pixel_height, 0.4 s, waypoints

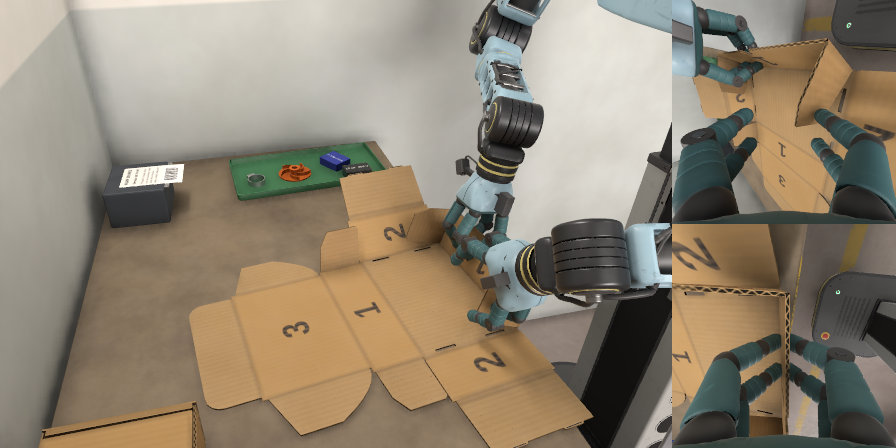R 215 518 708, -19 98 -7, 92 21 34, 0, tips 19 -8 128, 19 6 128, -19 6 128, -19 -7 128. L 193 471 560, -25 71 66, 25 71 -66, 63, tips 19 39 131, 19 -40 131, -19 -39 131, -19 40 131. Base. Camera 554, 0 55 83, 100 1 0

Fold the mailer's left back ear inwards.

R468240051497500499500t500511495i500479486m500479487r500525485 L467322107500484500501t500501500i500500500m500500500r500499500 B500500500
